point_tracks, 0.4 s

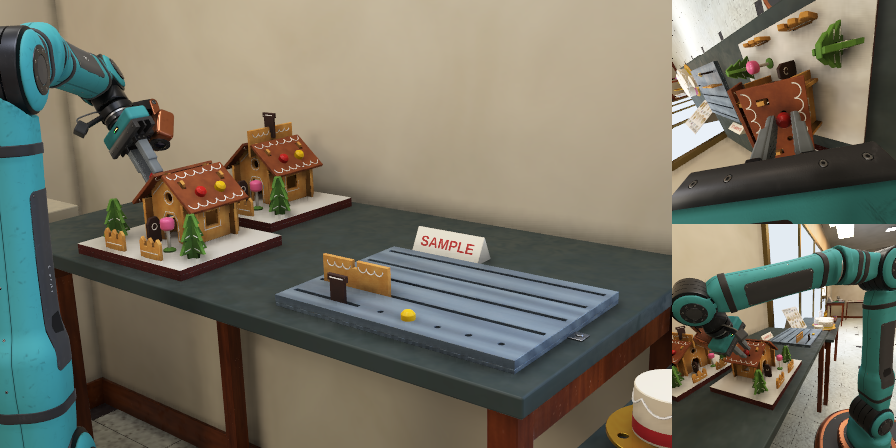R -356 -99 1696, 52 83 -20, -56 51 65, 20. Camera 474, -4 -96 -27
0: (122.0, 121.6, 1.720)
1: (155.8, 165.9, 1.683)
2: (146.9, 177.3, 1.710)

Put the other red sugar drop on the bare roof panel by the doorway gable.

0: (124.6, 125.4, 1.718)
1: (158.2, 170.2, 1.682)
2: (149.4, 181.2, 1.707)
